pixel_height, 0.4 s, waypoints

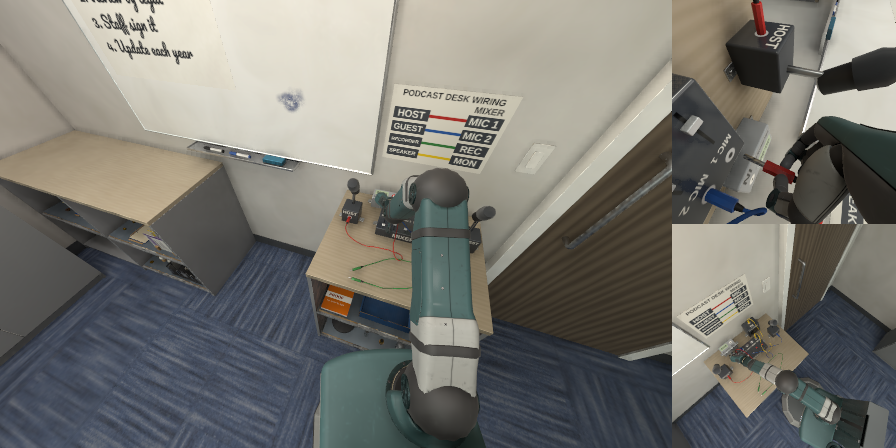R 243 668 748, 60 54 59, -69 -3 72, 2, tips 17 34 106, 18 57 108, 6 45 63. Base. Camera 790, 0 74 67, 100 0 0

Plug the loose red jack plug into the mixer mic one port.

R390202108501499496498t501507497i502493496m500500500 B500500500
